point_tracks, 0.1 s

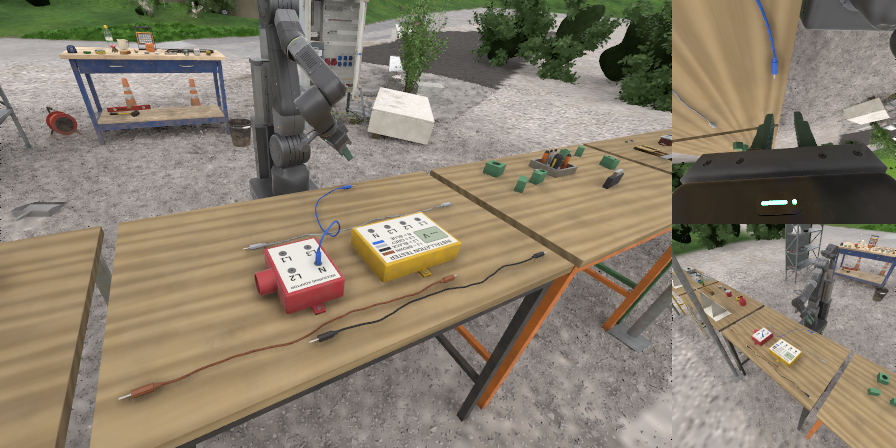R 31 -227 1003, 42 38 83, -58 -59 56, 28. Base. Camera 506, 6 -83 -56
0: (328.2, 129.9, 0.904)
1: (349.0, 156.5, 0.989)
2: (340.2, 149.6, 1.017)
base: (0.000, 0.000, 0.000)

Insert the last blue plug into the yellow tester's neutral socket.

0: (324.2, 139.8, 0.939)
1: (348.9, 164.3, 1.012)
2: (341.3, 158.3, 1.044)
